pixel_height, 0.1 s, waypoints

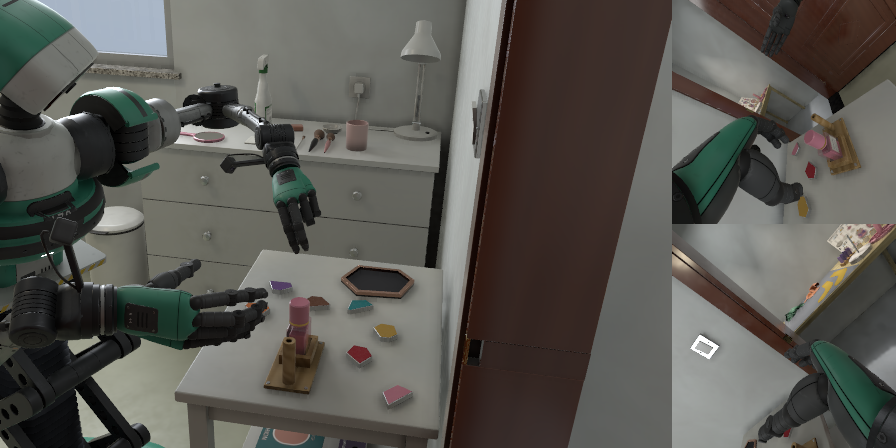R -127 407 719, 59 8 80, 80 5 -59, 96, tips 15 -12 123, 21 106 124, 4 106 125, -13 107 122, -28 104 102. L -49 513 1068, 32 92 -24, -9 28 96, 60, tips 15 -9 125, 23 -84 126, 6 -84 125, -10 -40 66, -21 -39 60. Camera 708, 2 41 91, 100 -4 0

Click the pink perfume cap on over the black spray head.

done
